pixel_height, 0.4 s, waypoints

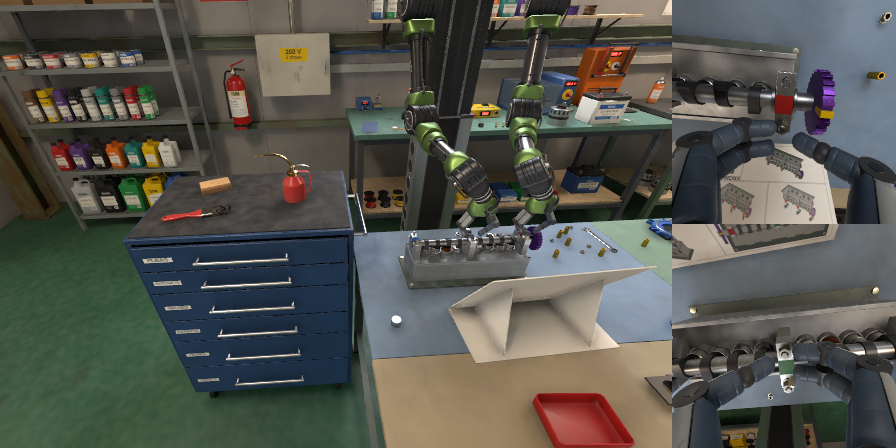R 448 629 859, 0 100 0, -100 0 -5, 16, tips 0 -17 130, 12 17 131, -12 16 130. L 635 628 870, 0 100 0, 100 0 5, 16, tips 0 17 129, 12 -16 131, -12 -16 131. Base. Camera 802, -1 56 83, 100 2 0

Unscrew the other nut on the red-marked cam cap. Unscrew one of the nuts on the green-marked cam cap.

R473239155500499500492t500505500i500495500m500496501 L527237155500499500492t500496500i500505500m500505499 B500500500
